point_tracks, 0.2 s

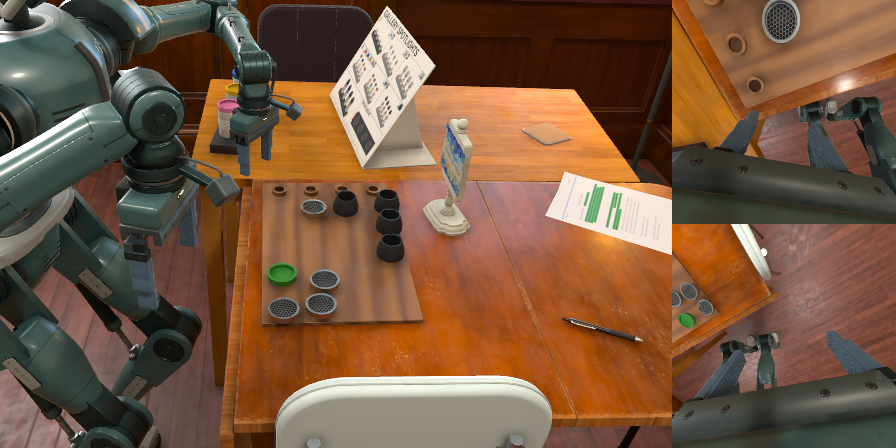R -198 50 806, -4 82 58, -20 56 -80, 110. L -168 -130 1418, -5 81 58, -49 49 -72, 67. Base. Camera 838, 5 -81 -58
0: (157.2, 179.0, 0.737)
1: (188.6, 233.6, 0.859)
2: (145.1, 300.5, 0.754)
10: (253.8, 108.6, 1.349)
11: (242.6, 169.7, 1.387)
12: (266.4, 152.3, 1.450)
base: (0.000, 0.000, 0.000)

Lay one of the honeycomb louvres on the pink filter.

10: (252.6, 125.2, 1.308)
11: (241.2, 187.8, 1.346)
12: (265.7, 169.1, 1.409)
